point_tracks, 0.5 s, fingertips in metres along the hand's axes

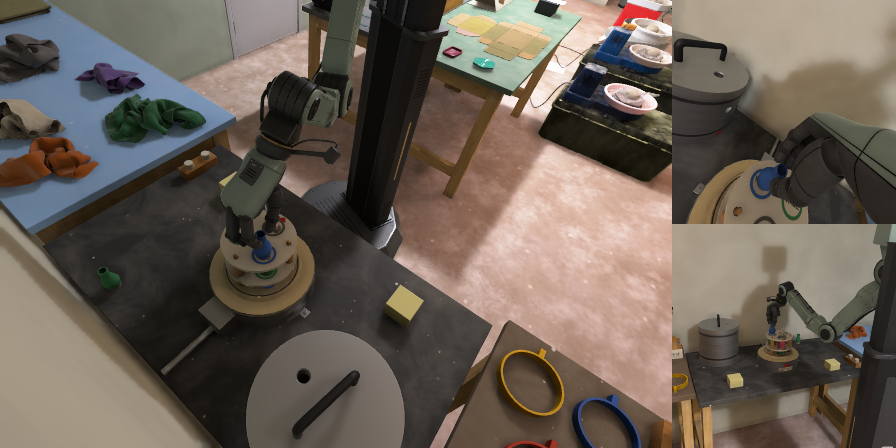R -149 18 679, -8 63 77, -62 58 -53, 24, tips 19 33 149, 31 75 150, 8 77 150, -13 50 71. Base. Camera 816, 8 -63 -78
0: (252.6, 188.9, 0.586)
1: (267.4, 225.5, 0.691)
2: (250.9, 238.6, 0.668)
3 thumb: (0.019, 0.033, 0.149)
4 index: (0.031, 0.075, 0.150)
5 middle: (0.008, 0.077, 0.150)
6 ring: (-0.013, 0.050, 0.071)
base: (0.000, 0.000, 0.000)

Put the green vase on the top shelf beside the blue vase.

0: (252.0, 184.7, 0.580)
1: (268.9, 220.8, 0.687)
2: (248.3, 237.0, 0.659)
3 thumb: (0.019, 0.029, 0.149)
4 index: (0.031, 0.083, 0.150)
5 middle: (0.008, 0.082, 0.150)
6 ring: (-0.013, 0.049, 0.079)
